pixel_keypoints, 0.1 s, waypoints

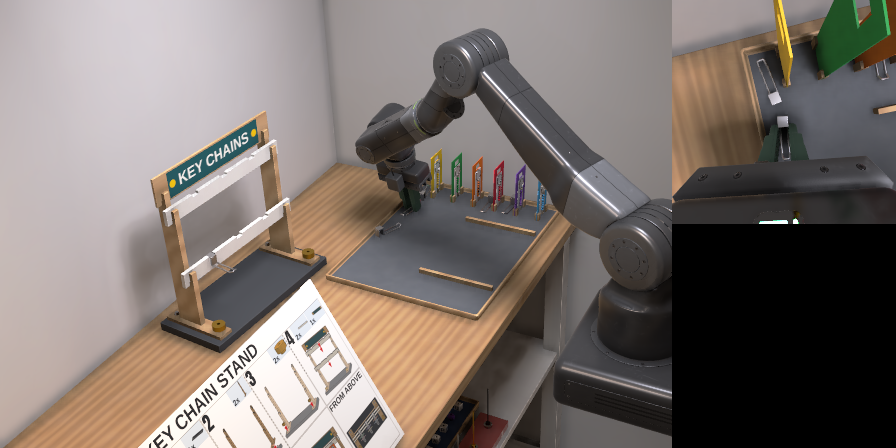R 169 -45 2187, 24 71 66, 78 26 -57, 13. Base. Camera 1107, -8 -86 -51

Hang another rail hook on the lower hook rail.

R564400496570460495577463498 B500500500
